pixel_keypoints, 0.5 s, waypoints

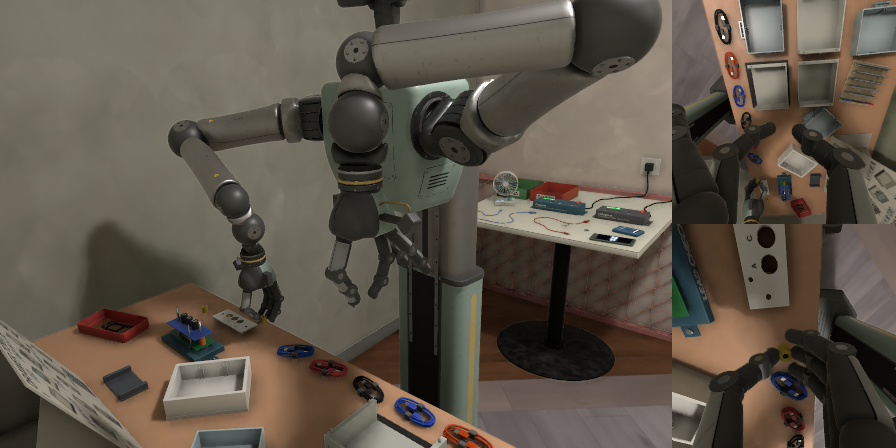R -183 228 1218, 9 93 35, 70 -31 65, 10, tips 0 -13 144, 23 10 146, 0 15 147, -23 11 146. L 39 94 686, 5 95 29, -79 21 -57, 18, tips 0 18 145, 23 -103 129, 0 -17 147, -23 -103 129. Base. Camera 645, -5 -95 -30

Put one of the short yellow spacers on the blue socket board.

R388540463394610469402606462t500505499i500500500m500493498r500500500 L524475500515605498538591502t500500500i500500500m500499500r500500500 B500500500
